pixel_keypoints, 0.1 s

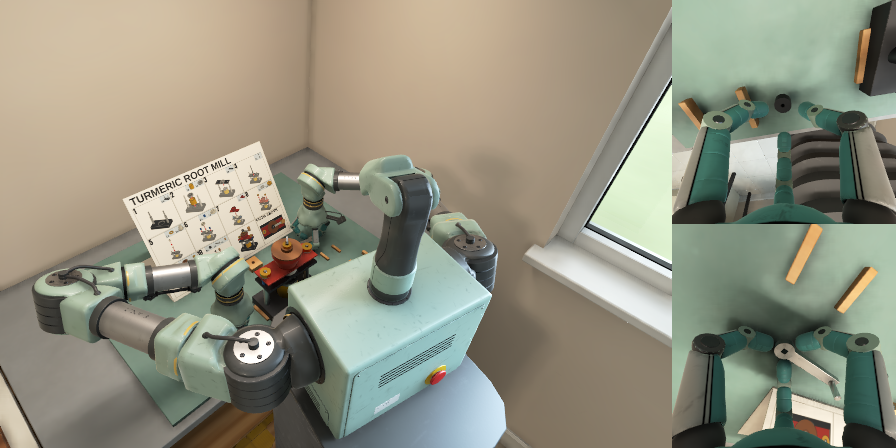R -77 52 1399, -6 74 67, -73 43 -54, 28, tips 0 -22 132, 20 11 132, -19 11 132. L -239 268 1064, -6 74 67, 44 -58 69, 40, tips 0 28 147, 25 -14 147, -25 -14 147. Base. Camera 986, 6 -74 -67

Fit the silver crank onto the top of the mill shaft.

R476481501480520499470528502t500502500i498499500m503498500 L395618500408649502392681498t500500500i500500500m500500500 B500500500
